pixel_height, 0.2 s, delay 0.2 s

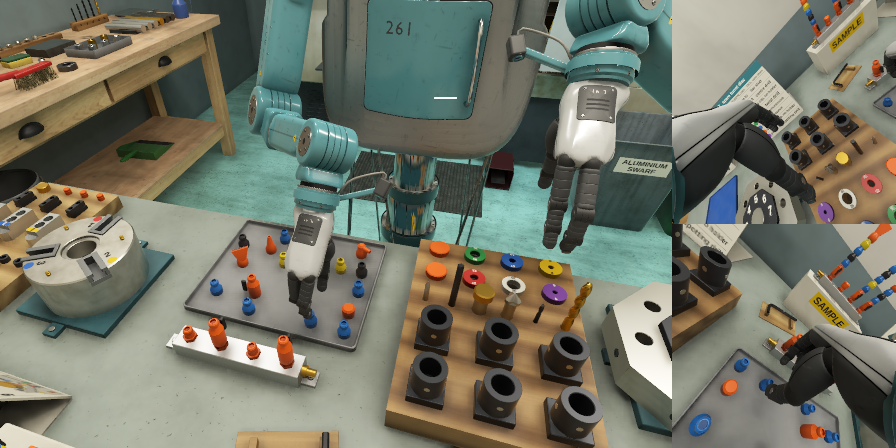R -43 461 393, 0 100 0, -37 1 -93, 23, tips 15 20 124, 15 74 125, 6 44 73. L 244 285 373, 0 100 0, 28 0 96, 96, tips 15 12 123, 21 -106 124, 4 -106 125. Base. Camera 533, -2 63 77, 100 2 0

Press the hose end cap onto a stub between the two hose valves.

R346298046499547500501t500500500i500500500m500500502 L550206248500500500500 B500500500
